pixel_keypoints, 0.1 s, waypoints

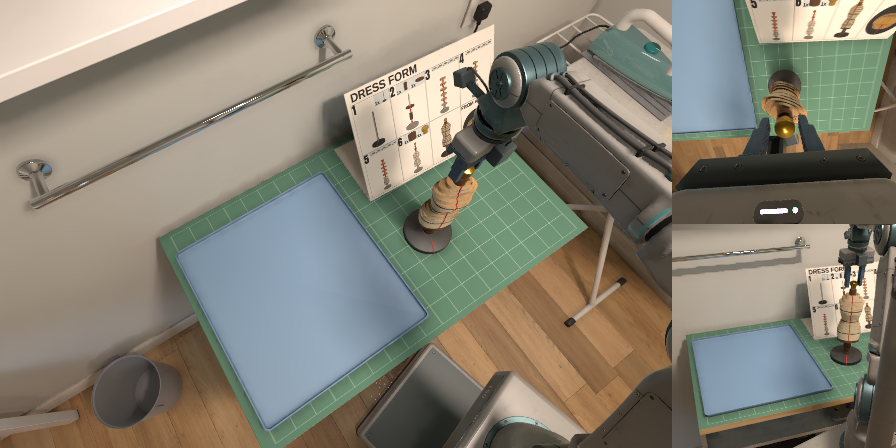R 235 -101 672, -2 38 93, 83 -51 22, 39. Camera 893, 1 -38 -92

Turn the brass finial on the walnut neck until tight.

R655354500614428498640402501
